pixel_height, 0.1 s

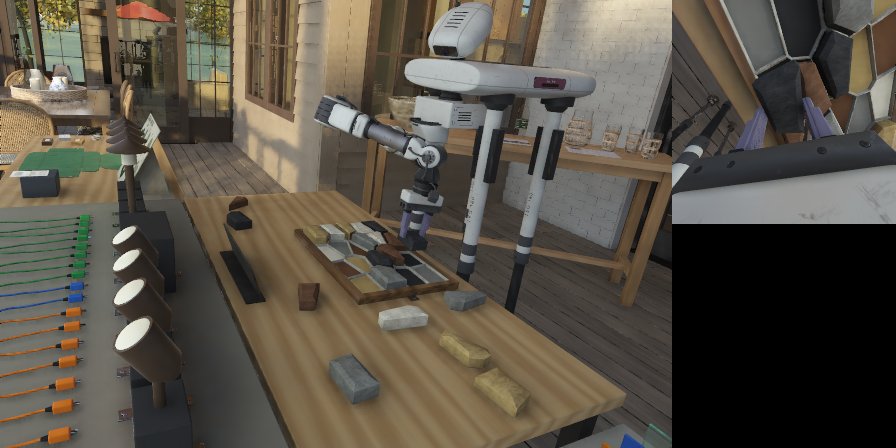R 257 470 1238, -12 99 -6, -94 -13 -32, 50. Base. Camera 564, 3 35 94, 100 -8 0

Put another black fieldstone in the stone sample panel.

R412234090500500500488 B500500500
